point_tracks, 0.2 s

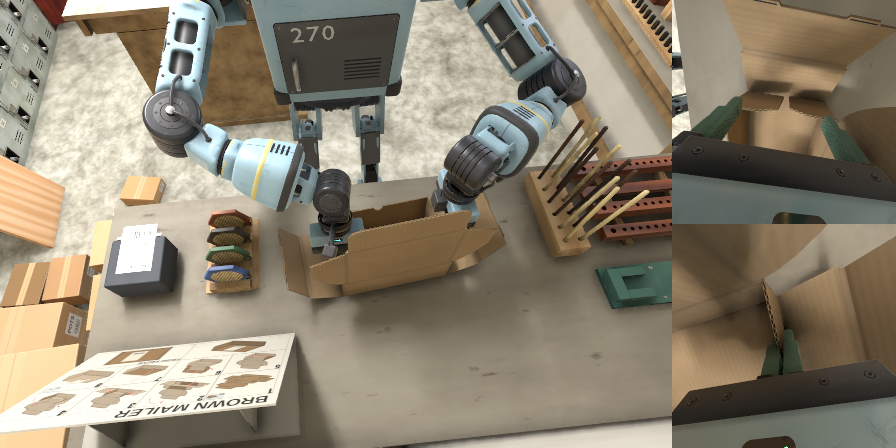R 10 98 868, 8 76 65, -99 12 -2, 2. L 237 -5 830, 4 47 88, 13 87 -47, 106. Base. Camera 840, -4 -46 -89
0: (335.3, 226.3, 0.790)
1: (344.3, 265.8, 0.868)
2: (334.6, 267.0, 0.867)
10: (458.5, 190.3, 0.724)
11: (452.9, 247.0, 0.800)
12: (437.7, 196.0, 0.859)
base: (0.000, 0.000, 0.000)

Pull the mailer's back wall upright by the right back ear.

0: (334.4, 231.3, 0.805)
1: (342.2, 268.4, 0.886)
2: (333.6, 269.5, 0.886)
10: (458.5, 192.5, 0.724)
11: (452.8, 248.9, 0.800)
12: (437.7, 197.6, 0.859)
